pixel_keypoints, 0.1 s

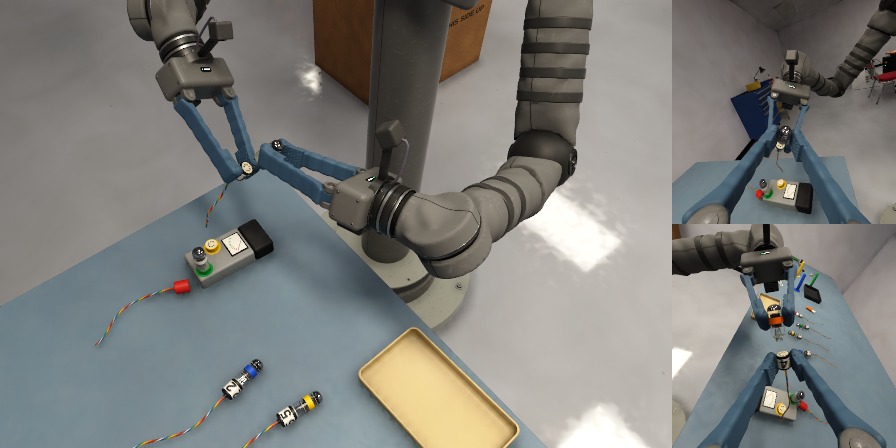R -133 -76 803, 44 90 -6, -56 23 -80, 18. L -77 -89 762, -82 -41 40, 54 -29 79, 17. Camera 786, 0 -60 -80

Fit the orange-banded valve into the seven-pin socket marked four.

R366301500409415491398418510 L514452501444396493434400511
